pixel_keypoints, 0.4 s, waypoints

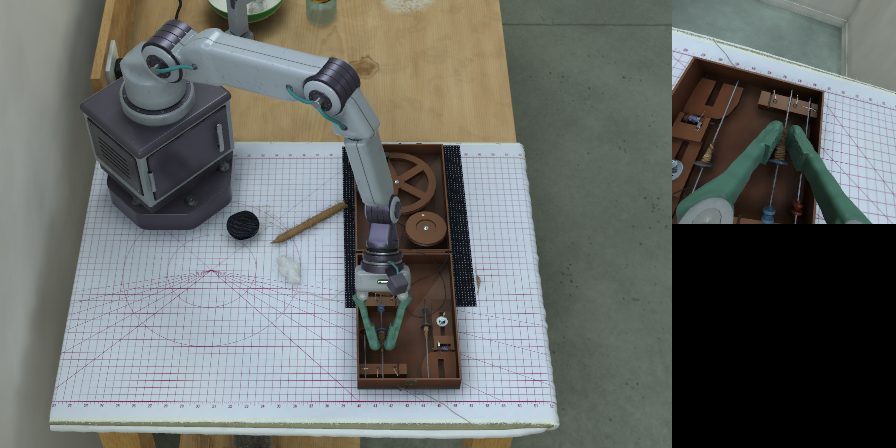R 75 189 1813, 0 98 19, -100 0 1, 6. Camera 1580, 0 -61 -79

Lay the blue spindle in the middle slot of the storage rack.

R545567501554674501535674501
